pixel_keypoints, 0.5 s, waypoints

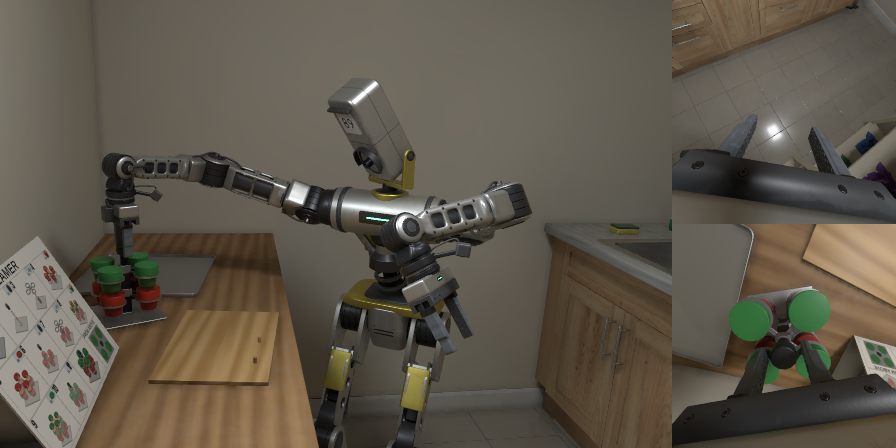R -528 63 1435, -3 97 24, 62 21 -76, 46. L 212 199 1005, 46 88 -11, -55 18 -81, 72. Base. Camera 607, 4 -97 -24

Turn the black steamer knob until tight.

R286466500287535488290538512 L587577500 B500500500
